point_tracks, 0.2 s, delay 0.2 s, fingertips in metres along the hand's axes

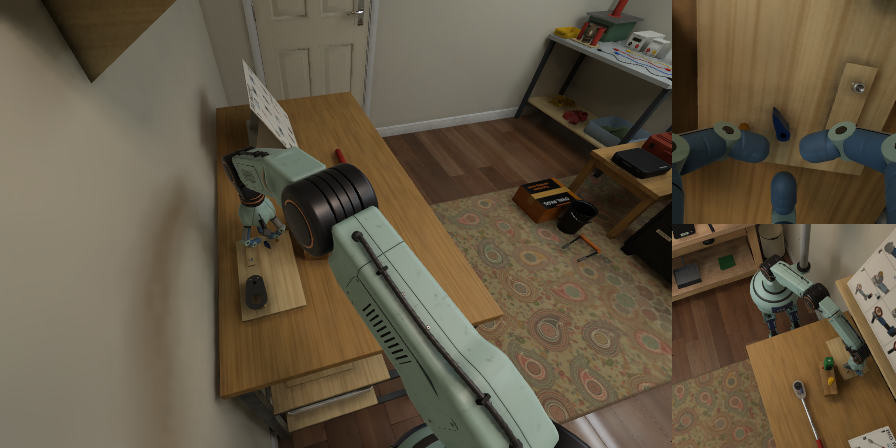R -207 38 850, -1 66 75, -100 -5 3, 24, tips 0 -20 133, 18 10 132, -17 10 133. Base. Head -16 48. Camera 703, 0 -67 -74
0: (254.5, 206.7, 0.760)
1: (270.3, 236.6, 0.849)
2: (255.2, 235.9, 0.851)
3 thumb: (0.000, -0.020, 0.133)
4 index: (0.018, 0.010, 0.132)
5 middle: (-0.017, 0.010, 0.133)
base: (0.000, 0.000, 0.000)
head: (-0.271, 0.839)

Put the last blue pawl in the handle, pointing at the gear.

0: (256.9, 213.9, 0.780)
1: (272.1, 242.4, 0.869)
2: (257.3, 241.7, 0.870)
